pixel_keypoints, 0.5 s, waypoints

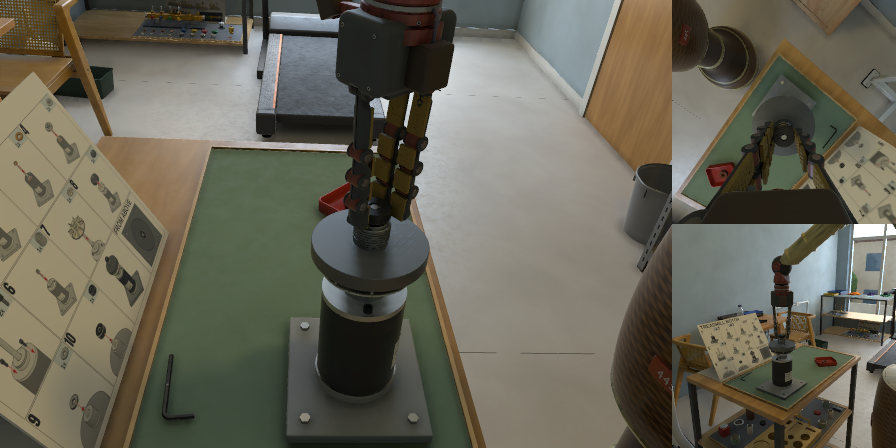R 38 -23 561, -7 82 58, -73 35 -59, 31. Base. Camera 568, 6 -82 -57

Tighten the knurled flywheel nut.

R553287502548468470529460534 B500500500
